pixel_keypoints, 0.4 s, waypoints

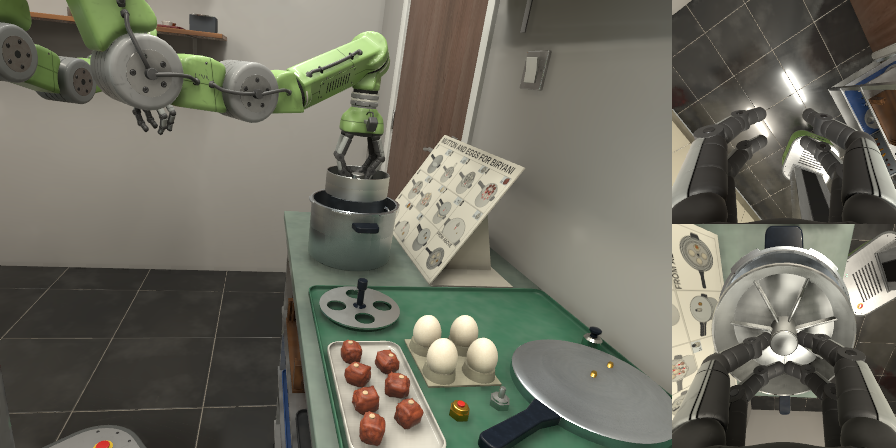R 45 -112 994, -10 94 33, -97 -2 -24, 24, tips 18 -20 147, 18 21 147, -18 7 142, -18 -7 142. L -537 -292 1323, -2 86 50, 91 23 -36, 40, tips 18 28 147, 18 -28 146, -18 -28 146, -18 28 146. Base. Camera 409, 10 -94 -33

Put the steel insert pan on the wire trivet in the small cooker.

R521391523521468520509466524t500512496i500483494m500498499r500502499 L314293500330356499313352501t500500500i500500500m500500500r500500500
